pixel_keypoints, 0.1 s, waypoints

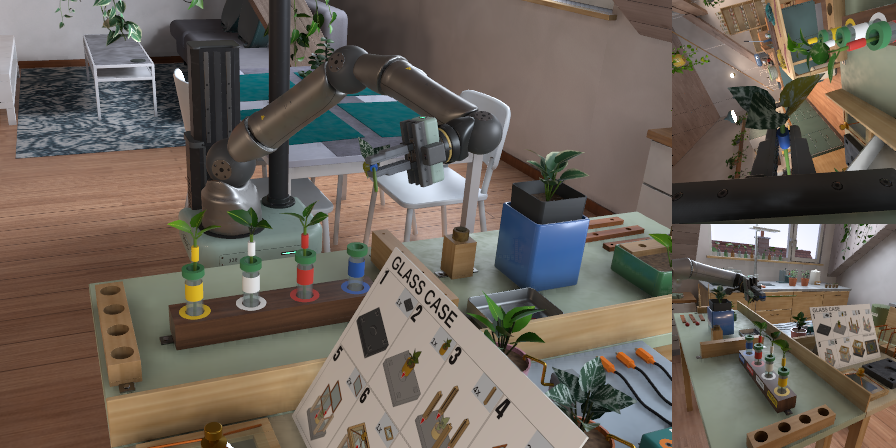R 65 -96 1217, -87 30 -40, 17 93 32, 12. Camera 711, 4 -91 -41

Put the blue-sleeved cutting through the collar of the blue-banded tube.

R582387526539400501536420504
